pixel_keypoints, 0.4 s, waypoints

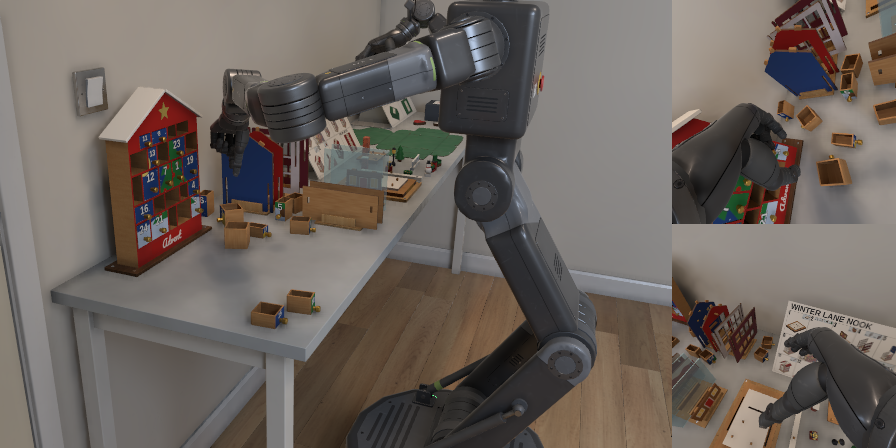R 116 -446 1894, -20 97 -14, -94 -15 32, 96, tips 15 -12 123, 21 106 124, 4 106 125, -13 107 122, -28 104 102. L -231 -131 1470, -13 94 32, 30 35 -89, 27, tips 15 -18 124, 15 -76 125, 6 -44 74, -10 -40 66, -22 -39 60. Base. Camera 587, 3 -93 -35

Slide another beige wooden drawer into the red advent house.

R546214500557273500520269500 L418360554438428574423421567t500500500i500500500m500500499r500500500l500500500 B500500500
